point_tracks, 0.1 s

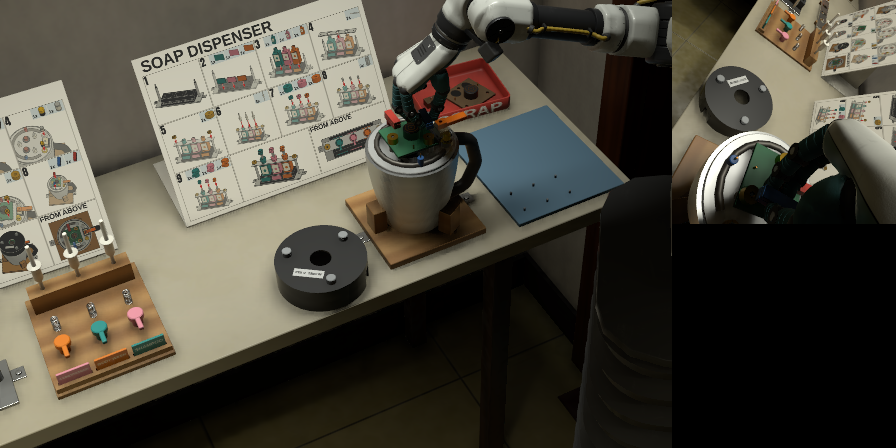R 140 -170 1761, 15 65 74, -95 29 -7, 7, tips 15 35 124, 24 56 126, 6 58 125, -10 42 56, -22 42 51. Base. Camera 2150, -7 -71 -70
0: (417.0, 57.0, 1.671)
1: (432.3, 112.6, 1.762)
2: (416.0, 117.5, 1.760)
3: (0.015, 0.035, 0.124)
4: (0.024, 0.056, 0.126)
5: (0.006, 0.058, 0.125)
6: (-0.010, 0.042, 0.056)
7: (-0.022, 0.042, 0.051)
base: (0.000, 0.000, 0.000)

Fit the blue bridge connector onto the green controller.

0: (413.8, 69.2, 1.663)
1: (423.9, 128.2, 1.750)
2: (411.9, 131.8, 1.747)
3: (0.018, 0.052, 0.118)
4: (0.022, 0.048, 0.122)
5: (0.006, 0.050, 0.121)
6: (-0.010, 0.042, 0.057)
7: (-0.021, 0.042, 0.051)
